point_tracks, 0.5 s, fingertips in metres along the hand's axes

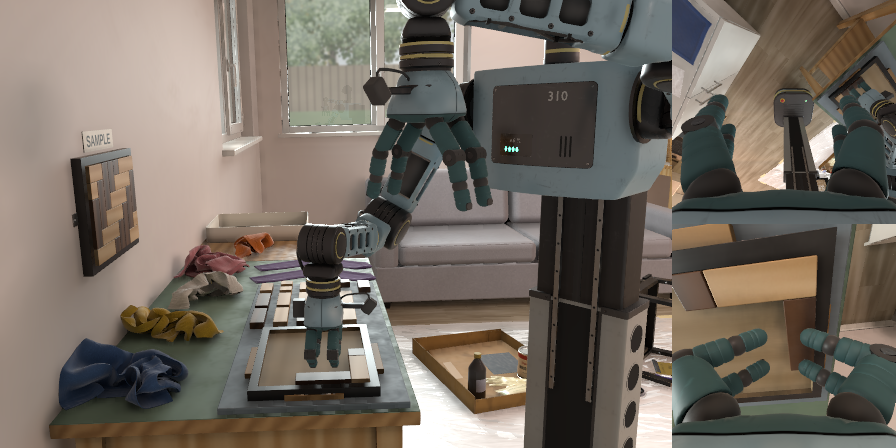R -19 250 1018, 2 98 19, -7 19 -98, 28, tips 19 -22 109, 19 22 109, -19 23 109, -19 -23 109. L 103 -38 665, 3 98 20, -66 -13 74, 112, tips 19 66 131, 19 -66 131, -19 -66 131, -19 66 131. Camera 491, -2 -98 -20
0: (322.6, 299.9, 0.995)
1: (325.4, 359.4, 1.042)
2: (322.9, 371.1, 0.995)
3 thumb: (0.019, -0.022, 0.109)
4 index: (0.019, 0.022, 0.109)
5 middle: (-0.019, 0.023, 0.109)
6 ring: (-0.019, -0.023, 0.109)
10: (425.2, 82.6, 0.641)
11: (383.1, 185.1, 0.713)
12: (472.7, 195.5, 0.616)
13 thumb: (0.019, 0.066, 0.131)
14 index: (0.019, -0.066, 0.131)
15 middle: (-0.019, -0.066, 0.131)
16 ring: (-0.019, 0.066, 0.131)

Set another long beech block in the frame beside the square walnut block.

0: (334.5, 272.5, 1.143)
1: (343.7, 326.5, 1.184)
2: (327.7, 333.2, 1.150)
4 index: (0.019, 0.022, 0.108)
6 ring: (-0.019, -0.023, 0.110)
10: (425.2, 82.2, 0.642)
11: (383.0, 184.6, 0.714)
12: (472.6, 194.8, 0.618)
